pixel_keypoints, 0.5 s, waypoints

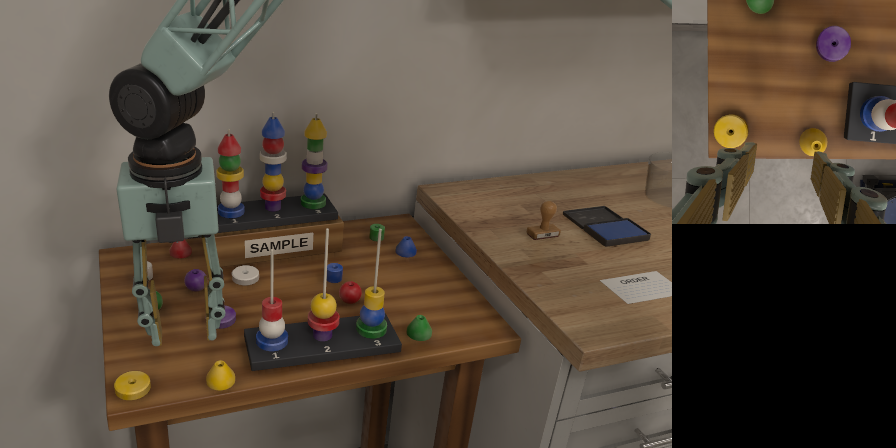R -220 142 974, -2 88 48, 98 -8 18, 64. Base. Camera 720, 5 -88 -47

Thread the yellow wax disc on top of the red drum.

R290603529268708524327698528 B500500500
